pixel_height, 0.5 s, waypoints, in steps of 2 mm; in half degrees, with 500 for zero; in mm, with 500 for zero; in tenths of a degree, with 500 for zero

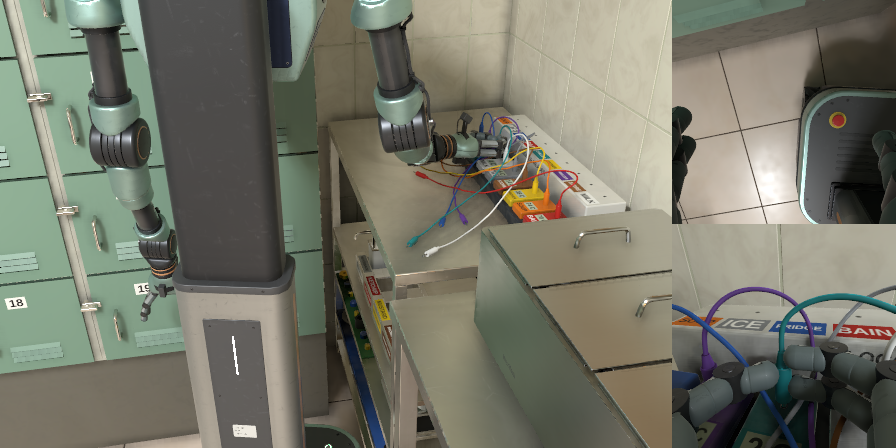R 394 681 1620, 91 9 41, 41 -1 -91, 4, tips 0 -12 130, 12 8 130, -12 10 131. L -431 1033 1396, -2 99 15, 99 3 -10, 126, tips 0 75 145, 12 -74 147, -12 -74 147. Base. Camera 1641, -1 49 87, 100 3 0

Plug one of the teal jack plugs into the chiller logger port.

R499141478501500500497t500508495i500493496m500491496 L173314304 B500500500
